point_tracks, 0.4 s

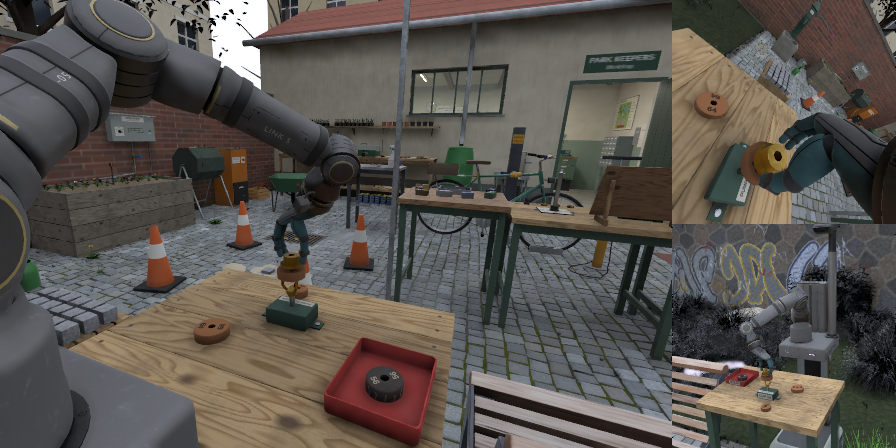R -86 61 637, -1 97 26, -76 -18 63, 47, tips 13 9 104, 18 69 105, 4 69 105. Base. Camera 361, 2 -97 -25
0: (289.6, 193.4, 0.606)
1: (303.0, 258.0, 0.616)
2: (280.1, 249.9, 0.658)
3: (0.013, 0.009, 0.104)
4: (0.018, 0.069, 0.105)
5: (0.004, 0.069, 0.105)
base: (0.000, 0.000, 0.000)

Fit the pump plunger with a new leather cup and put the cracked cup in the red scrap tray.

0: (289.4, 194.5, 0.604)
1: (306.7, 254.3, 0.643)
2: (272.3, 256.3, 0.626)
4: (0.018, 0.070, 0.105)
